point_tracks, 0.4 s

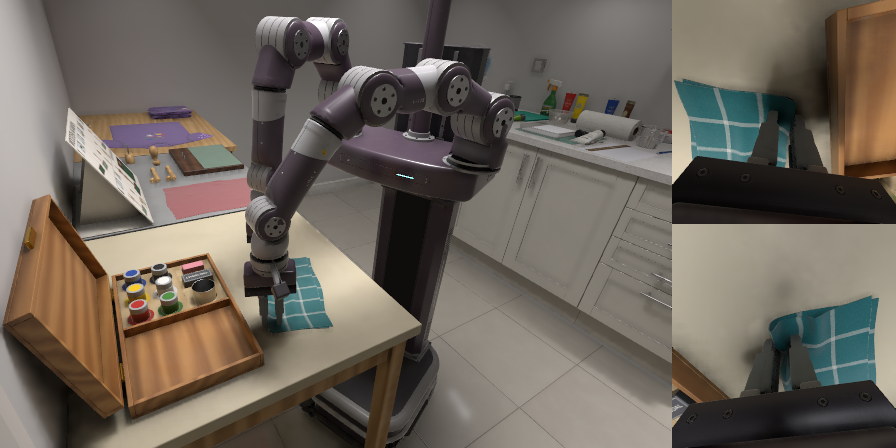R -166 96 897, -6 88 47, 98 -4 19, 18. L -129 187 735, -5 88 47, -98 4 -18, 18. Base. Camera 532, 6 -88 -47
0: (266.2, 218.8, 0.841)
1: (259.8, 262.4, 0.894)
2: (275.6, 261.5, 0.901)
10: (269.0, 266.5, 0.678)
11: (261.5, 316.2, 0.732)
12: (280.4, 314.6, 0.738)
base: (0.000, 0.000, 0.000)

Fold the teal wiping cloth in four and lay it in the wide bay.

0: (260.4, 209.6, 0.827)
1: (254.4, 254.8, 0.878)
2: (270.4, 253.3, 0.888)
10: (270.2, 254.8, 0.669)
11: (262.2, 306.6, 0.720)
12: (281.3, 304.3, 0.729)
